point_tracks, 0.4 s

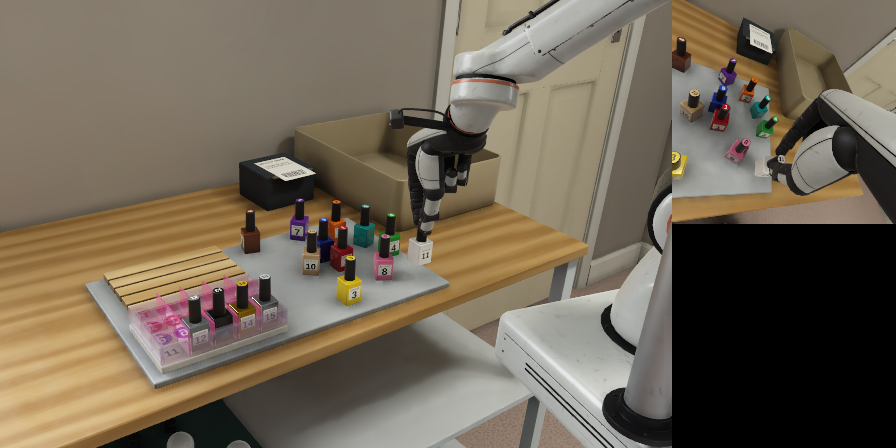R 142 -9 1141, -5 91 42, -16 -42 89, 1, tips 21 49 176, 23 81 178, 9 62 97, -14 57 87, -30 57 78. Camera 593, 4 -90 -43
0: (429.7, 147.2, 1.090)
1: (423.9, 220.0, 1.131)
2: (420.4, 214.5, 1.150)
3: (0.021, 0.049, 0.176)
4: (0.023, 0.081, 0.178)
5: (0.009, 0.062, 0.097)
6: (-0.014, 0.057, 0.087)
7: (-0.030, 0.057, 0.078)

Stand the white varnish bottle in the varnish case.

0: (392.4, 127.5, 1.031)
1: (387.9, 204.9, 1.072)
2: (384.9, 199.9, 1.090)
3: (0.022, 0.058, 0.174)
4: (0.024, 0.071, 0.175)
5: (0.009, 0.062, 0.092)
6: (-0.014, 0.058, 0.081)
7: (-0.030, 0.058, 0.074)
